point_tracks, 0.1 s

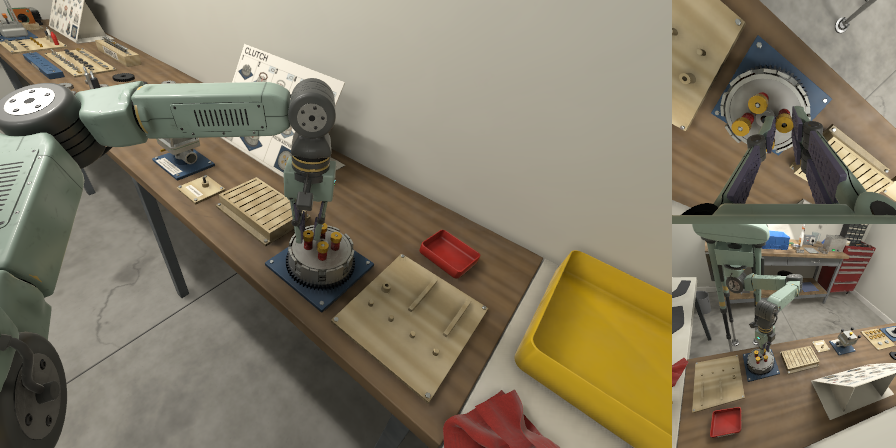R -54 12 646, -8 75 66, -99 -10 0, 20. Base. Camera 547, 8 -75 -66
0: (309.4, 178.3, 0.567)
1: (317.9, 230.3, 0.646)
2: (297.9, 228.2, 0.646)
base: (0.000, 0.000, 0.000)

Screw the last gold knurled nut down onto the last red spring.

0: (309.3, 178.5, 0.567)
1: (315.1, 233.1, 0.640)
2: (300.8, 225.3, 0.653)
